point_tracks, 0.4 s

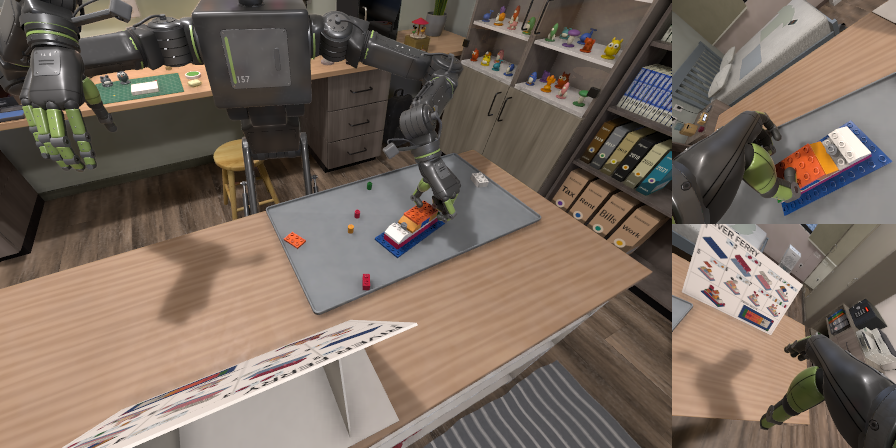R -400 -137 517, -1 70 71, 17 70 -69, 96, tips 15 -12 123, 21 106 124, 4 106 125, -13 107 122, -28 104 102. L 232 -24 759, -2 70 71, -62 -56 54, 30, tips 17 -15 108, 16 -75 107, 6 -44 74, -10 -40 66, -21 -39 60. Base. Camera 1390, 1 -70 -71
0: (52.2, 65.4, 0.431)
1: (109.5, 124.8, 0.557)
2: (84.3, 160.9, 0.477)
3: (0.015, -0.012, 0.123)
4: (0.021, 0.106, 0.124)
5: (0.004, 0.106, 0.125)
6: (-0.013, 0.107, 0.122)
7: (-0.028, 0.104, 0.102)
10: (441.7, 173.5, 0.673)
11: (421.1, 207.7, 0.772)
12: (436.9, 218.7, 0.745)
13: (0.017, -0.015, 0.108)
14: (0.016, -0.075, 0.107)
15: (0.006, -0.044, 0.074)
16: (-0.010, -0.040, 0.066)
17: (-0.021, -0.039, 0.060)
base: (0.000, 0.000, 0.000)

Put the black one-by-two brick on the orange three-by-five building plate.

0: (52.4, 64.3, 0.432)
1: (109.6, 123.9, 0.558)
2: (84.4, 159.7, 0.478)
10: (448.6, 149.5, 0.731)
11: (429.9, 185.5, 0.826)
12: (442.4, 192.3, 0.807)
13: (0.017, -0.022, 0.106)
14: (0.017, -0.070, 0.108)
15: (0.006, -0.043, 0.074)
17: (-0.021, -0.038, 0.060)
